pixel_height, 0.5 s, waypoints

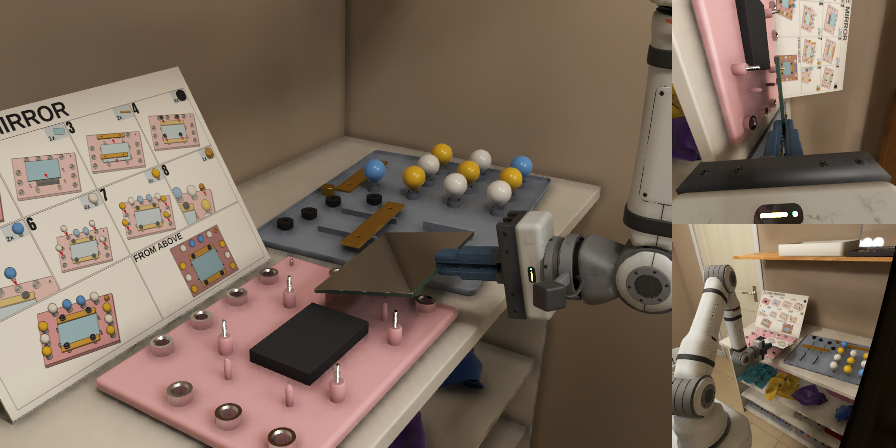R 132 383 736, -83 23 51, -20 -97 11, 5. Base. Camera 475, 0 41 91, 100 0 0

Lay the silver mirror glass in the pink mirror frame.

R382300090504503507496
